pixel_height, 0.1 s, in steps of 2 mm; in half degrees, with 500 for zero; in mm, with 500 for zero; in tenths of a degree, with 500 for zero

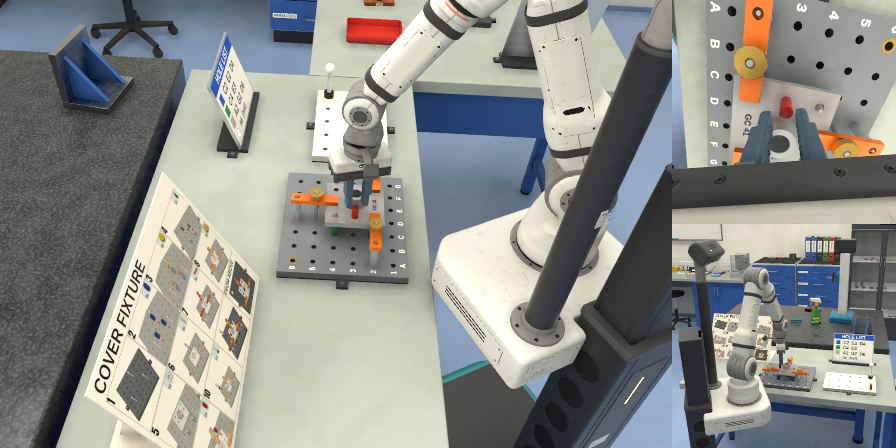R 78 853 936, 0 100 0, -97 0 -25, 23. Base. Camera 1816, 3 70 71, 100 -4 0

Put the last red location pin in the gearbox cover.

R358180489500489500500 B500500500
